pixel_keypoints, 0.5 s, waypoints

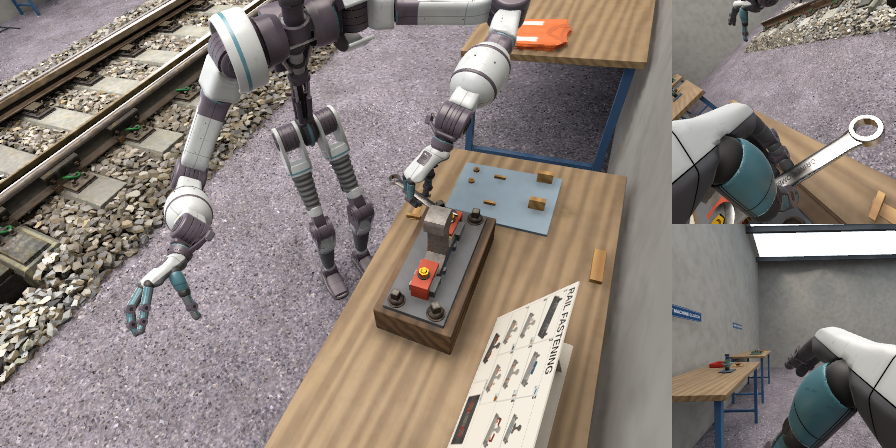R -412 236 1050, 25 96 -14, -70 8 -71, 119, tips 21 -14 152, 30 130 154, 6 130 155. L 261 -86 1317, 19 69 70, 82 -51 28, 19, tips 23 -38 153, 31 -77 155, 6 -78 154. Base. Camera 1112, -17 -68 -71

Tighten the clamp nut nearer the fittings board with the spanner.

R324571500359632500304652500t500500500i500500500m500500500 L598400507602445502594447511t501476492i499519493m500510496 B500500500
